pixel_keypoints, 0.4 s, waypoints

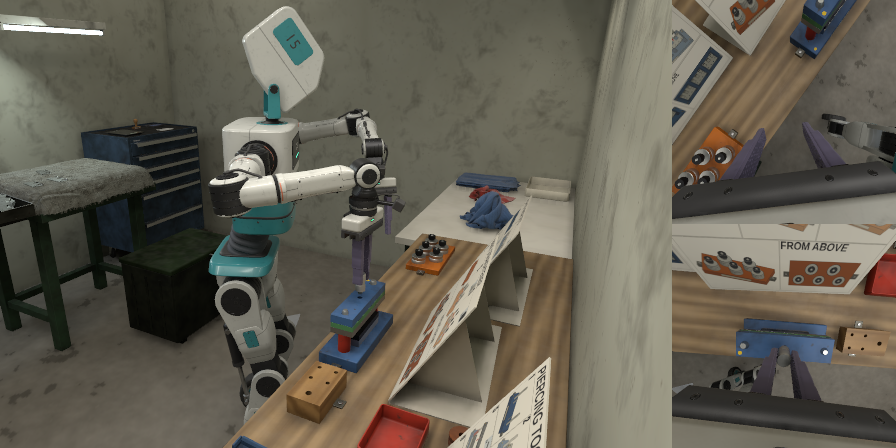R 61 129 1170, -2 94 33, -49 28 -82, 24. L 127 24 1508, 5 99 13, -95 9 -30, 68. Base. Camera 687, 2 -94 -33

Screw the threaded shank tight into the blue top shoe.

R525517503526582494522587511 L538453500526512500552508500 B500500500
